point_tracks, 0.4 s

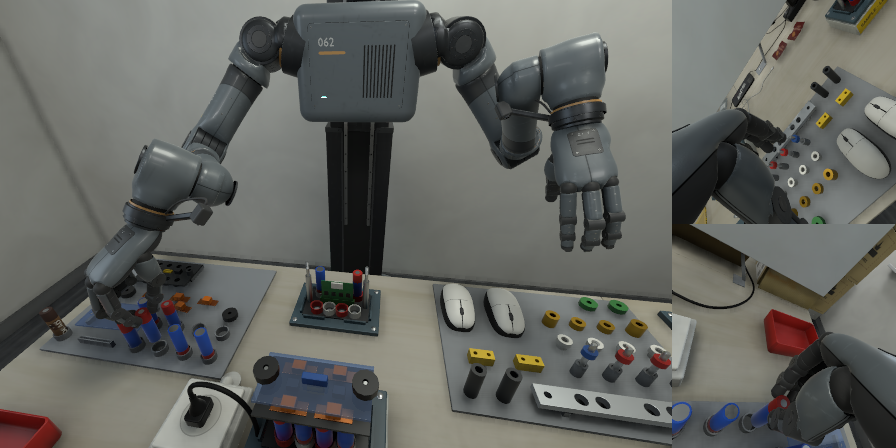R -298 133 461, 2 85 52, -66 40 -64, 10, tips 16 33 124, 25 60 125, 6 60 124, -13 40 59. L 360 -11 474, 30 76 58, 21 -64 74, 96, tips 17 13 122, 29 -106 123, 6 -107 125, -18 -107 121. Base. Camera 1190, -2 -85 -52
0: (109.1, 246.2, 0.398)
1: (151.4, 304.1, 0.470)
2: (130.4, 315.6, 0.451)
3: (0.016, 0.033, 0.124)
4: (0.025, 0.060, 0.125)
5: (0.006, 0.060, 0.124)
6: (-0.013, 0.040, 0.059)
10: (575.4, 147.0, 0.405)
11: (550.9, 194.9, 0.517)
12: (576.8, 240.9, 0.431)
13: (0.017, 0.013, 0.122)
14: (0.029, -0.106, 0.123)
15: (0.006, -0.107, 0.125)
16: (-0.018, -0.107, 0.121)
base: (0.000, 0.000, 0.000)

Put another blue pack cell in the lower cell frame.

0: (95.8, 172.5, 0.352)
1: (140.2, 250.6, 0.422)
2: (125.6, 258.2, 0.407)
3: (0.018, 0.045, 0.120)
4: (0.024, 0.053, 0.123)
5: (0.006, 0.055, 0.122)
6: (-0.013, 0.041, 0.058)
10: (575.3, 146.8, 0.405)
11: (550.8, 194.7, 0.517)
12: (576.8, 240.7, 0.431)
